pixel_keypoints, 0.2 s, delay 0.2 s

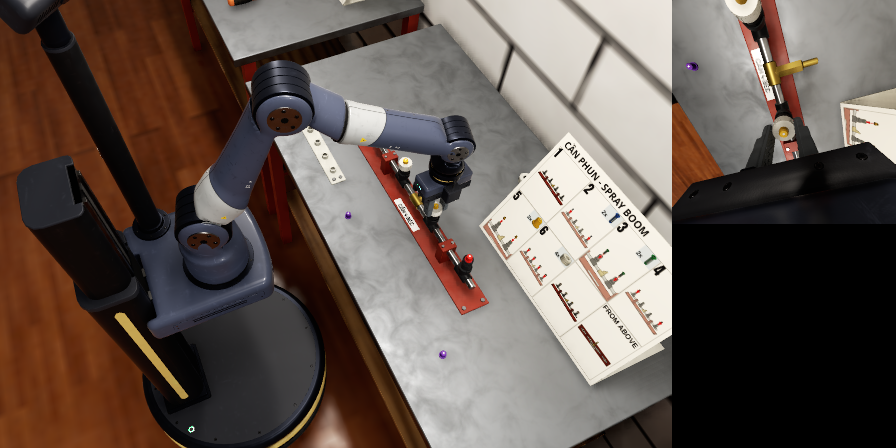R 219 -37 1229, 0 54 84, 90 -36 23, 29. Base. Camera 1130, 0 -54 -84

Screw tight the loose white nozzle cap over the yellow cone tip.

R607422501590467509606478492 B500500500
